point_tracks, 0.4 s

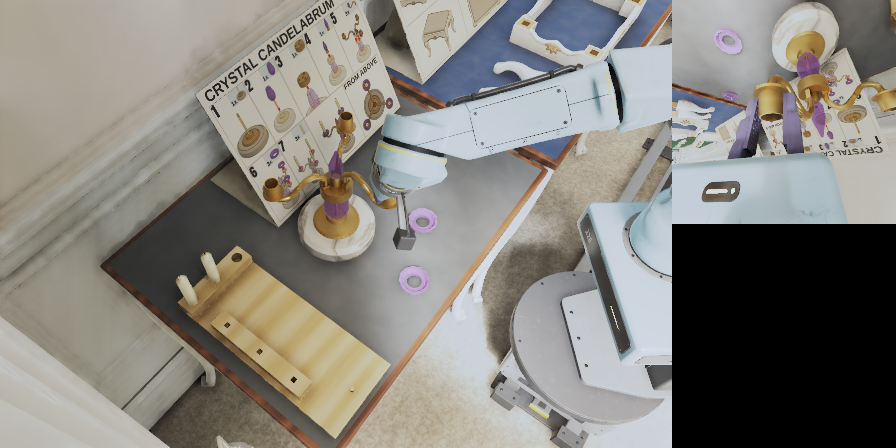R 73 -45 827, -11 26 96, -94 30 -19, 25. Camera 878, -1 -55 -84
0: (399.2, 166.7, 0.712)
1: (394.8, 190.3, 0.831)
2: (368.6, 198.5, 0.823)

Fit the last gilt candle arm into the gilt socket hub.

0: (398.9, 168.4, 0.716)
1: (387.3, 193.8, 0.833)
2: (375.6, 197.5, 0.829)
